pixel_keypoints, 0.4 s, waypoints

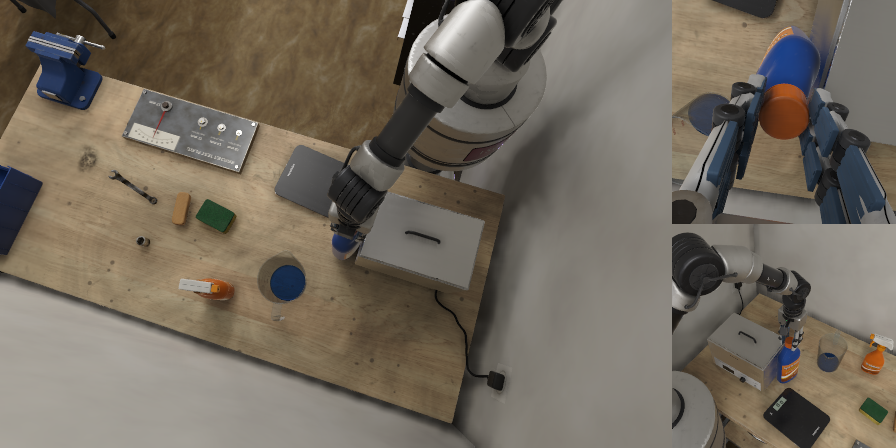R 32 5 875, -1 21 98, 94 33 -6, 37. Camera 1108, 0 -21 -98

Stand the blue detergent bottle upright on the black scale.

R518487510505499509525511508
